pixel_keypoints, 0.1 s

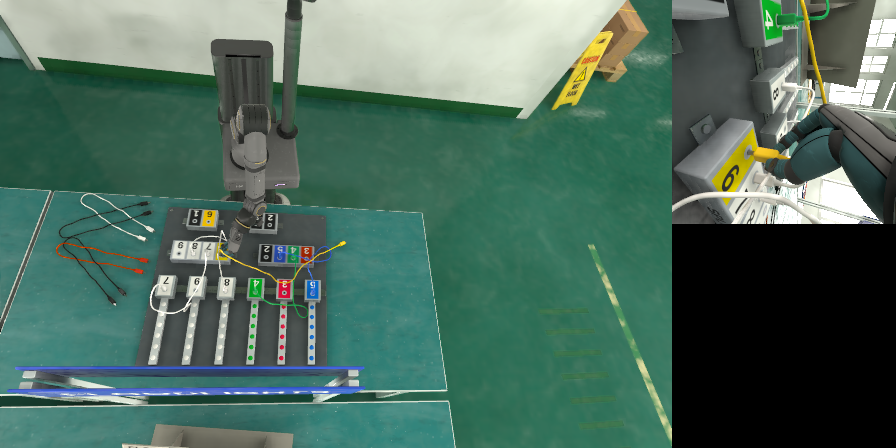R -408 99 1356, -77 36 53, 5 86 -51, 3, tips 13 28 104, 14 49 106, 5 38 52. Base. Camera 1366, 15 -46 -88

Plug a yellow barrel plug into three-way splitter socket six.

R407524502386538500385543504t501507498i501491497m500499500 B500500500
